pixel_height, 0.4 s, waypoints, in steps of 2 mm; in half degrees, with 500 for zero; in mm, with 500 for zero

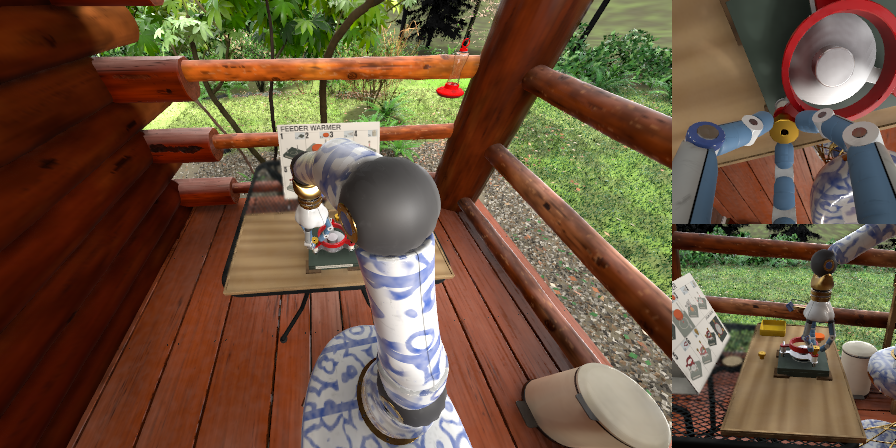R -67 533 439, 0 100 0, 74 0 -67, 24, tips 0 -19 147, 18 10 147, -17 10 147. Camera 1377, 0 73 69, 100 0 0

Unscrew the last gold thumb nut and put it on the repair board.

R313238422500498500483t500509496i491496495m510493495
